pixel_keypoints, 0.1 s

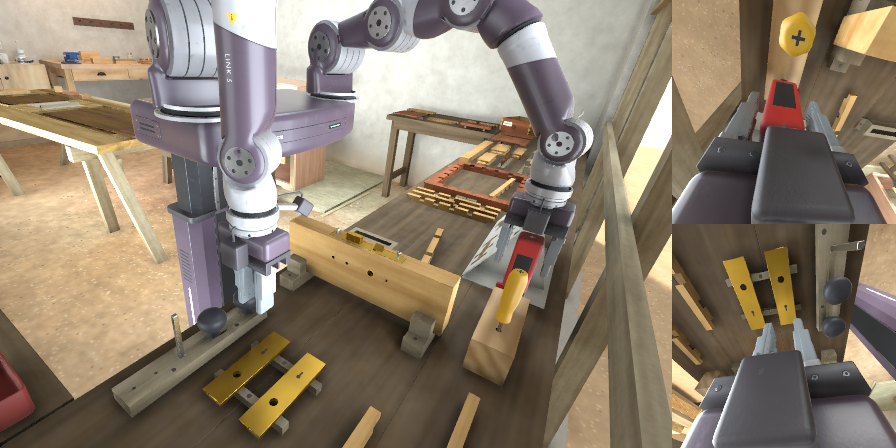R -123 113 535, -8 89 45, -82 -31 48, 28. L 345 69 648, -6 89 45, -83 -30 47, 68. Base. Camera 504, 7 -89 -45

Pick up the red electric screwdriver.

R417505500 L703473508658549507708573507 B500500500
